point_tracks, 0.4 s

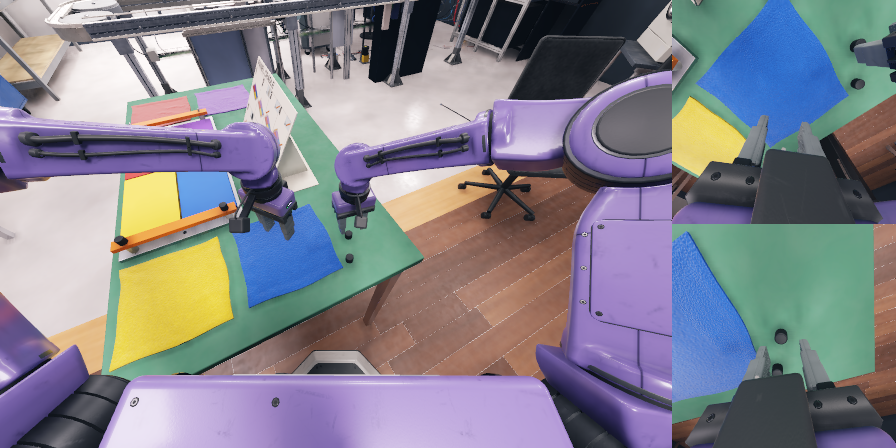R 42 4 612, 1 59 81, 96 -24 16, 44. L -129 10 508, 0 58 81, 90 35 -25, 44. Base. Head 0 54. Camera 560, 0 -58 -81
0: (352.9, 194.2, 0.515)
1: (339.2, 227.4, 0.607)
2: (361.3, 221.9, 0.617)
10: (264.5, 190.5, 0.410)
11: (289.9, 232.6, 0.500)
12: (266.4, 222.5, 0.516)
base: (0.000, 0.000, 0.000)
head: (0.002, 0.949)

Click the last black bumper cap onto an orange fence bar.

0: (351.2, 195.0, 0.520)
1: (337.6, 227.6, 0.612)
2: (359.5, 222.1, 0.622)
10: (264.5, 190.5, 0.410)
11: (290.0, 232.7, 0.500)
12: (266.4, 222.6, 0.516)
